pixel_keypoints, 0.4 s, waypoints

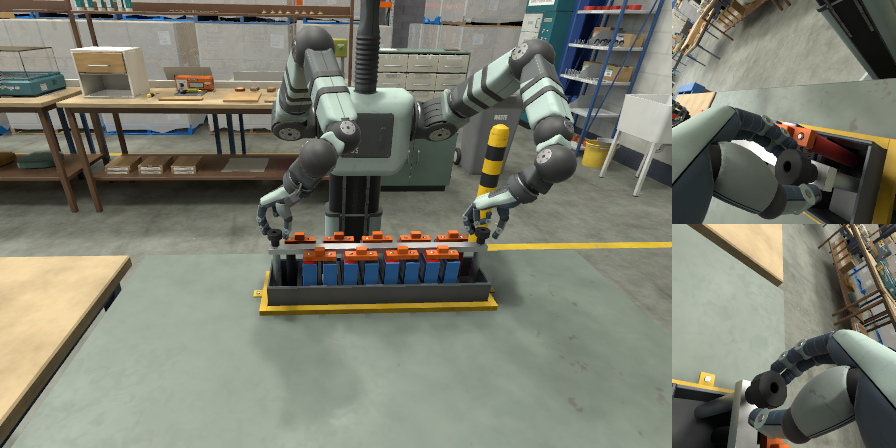R -128 16 822, -2 89 46, -87 -24 42, 35, tips 13 16 105, 20 64 106, 6 63 106, -8 35 47. L 327 16 849, -2 89 46, 88 24 -42, 35, tips 14 -15 105, 20 -63 106, 6 -63 105, -9 -36 47. Base. Camera 572, 2 -88 -47

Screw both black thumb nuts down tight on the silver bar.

R436432500453508526424513474t500495500i500504499m499505499r500498508 L656434499657506525633512474t499505500i500494500m499494500r500502507 B500500500
